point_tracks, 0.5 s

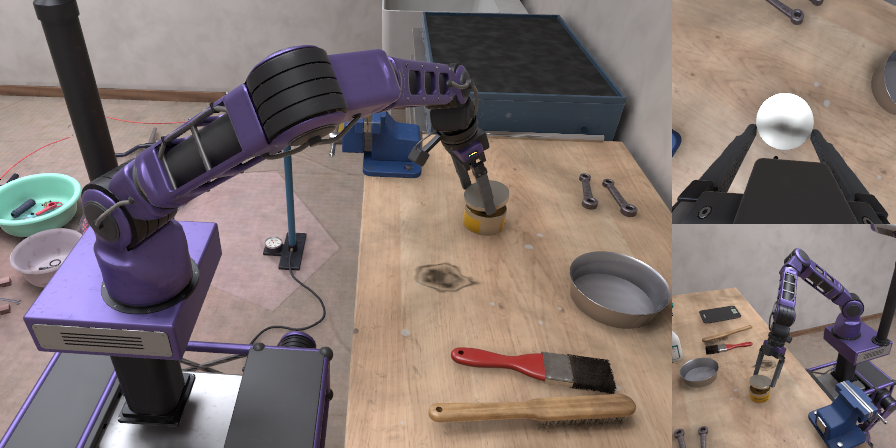R 263 -54 1039, 38 67 64, 30 56 -77, 79. Camera 649, 0 -80 -60
0: (461.4, 144.7, 0.962)
1: (463.8, 180.3, 1.077)
2: (490.2, 208.3, 1.001)

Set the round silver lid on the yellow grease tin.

0: (462.3, 153.4, 0.974)
1: (465.1, 188.0, 1.088)
2: (490.4, 215.7, 1.013)
